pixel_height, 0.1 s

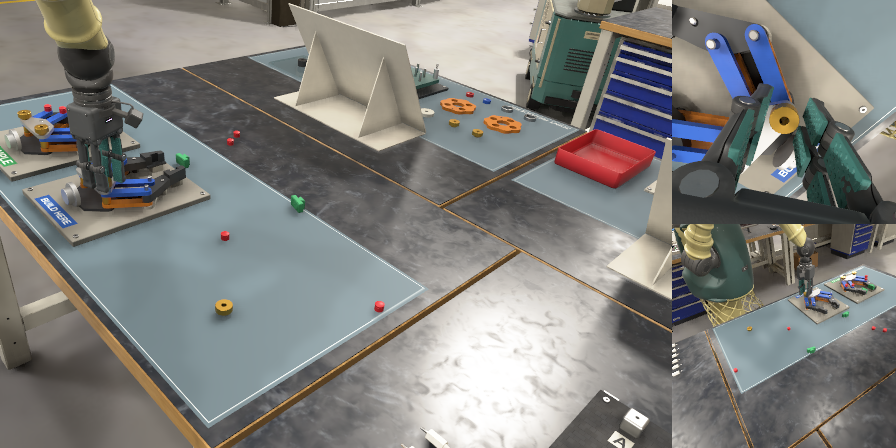R -386 564 985, 0 100 0, -38 0 -92, 33. Base. Camera 648, 5 54 84, 100 -9 0

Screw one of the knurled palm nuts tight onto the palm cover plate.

R103175085500452500507 B500500500
